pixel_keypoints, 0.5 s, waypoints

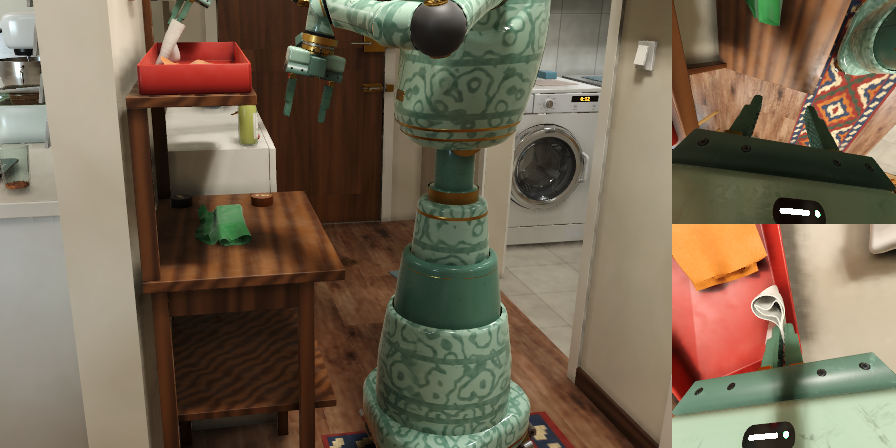R -395 -491 1725, -45 89 2, -85 -42 -32, 4. L -62 -221 1407, -21 94 27, 96 15 24, 59. Base. Camera 1324, 0 -95 -31

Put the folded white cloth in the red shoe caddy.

R373148507357215507351210508 B500500500
